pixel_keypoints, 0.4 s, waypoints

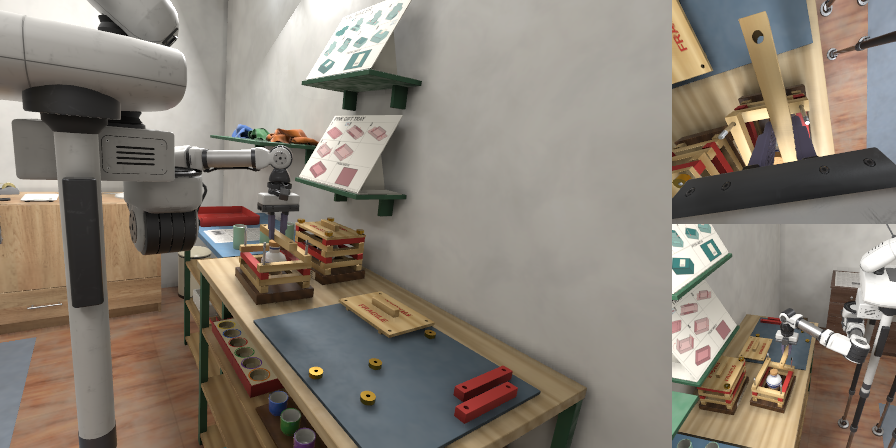R -172 32 1094, -8 97 22, -86 4 -51, 23. Base. Camera 490, 9 -97 -21

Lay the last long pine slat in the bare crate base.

R422442564425499559415499565 B500500500
